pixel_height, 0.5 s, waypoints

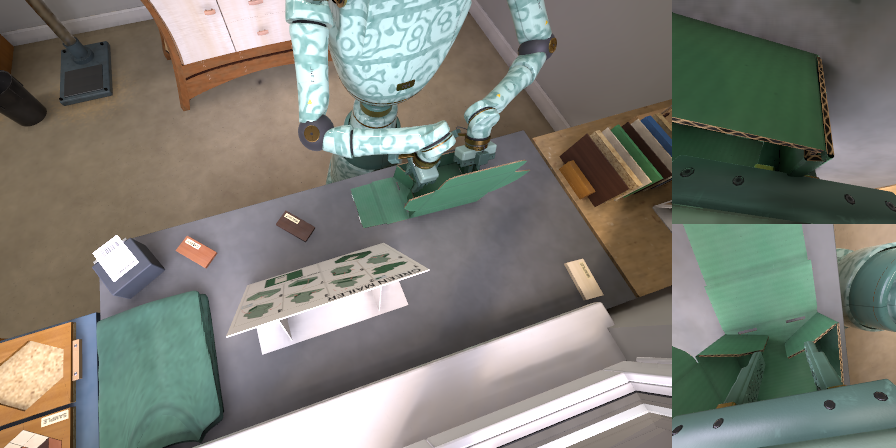R 234 793 458, -1 100 5, -26 -5 96, 50. L 438 851 493, 13 87 -48, 96 1 28, 10. Base. Camera 872, 0 93 37, 100 0 0

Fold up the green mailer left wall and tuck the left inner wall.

R411180075500500500501 L469180018497500499497 B500500500
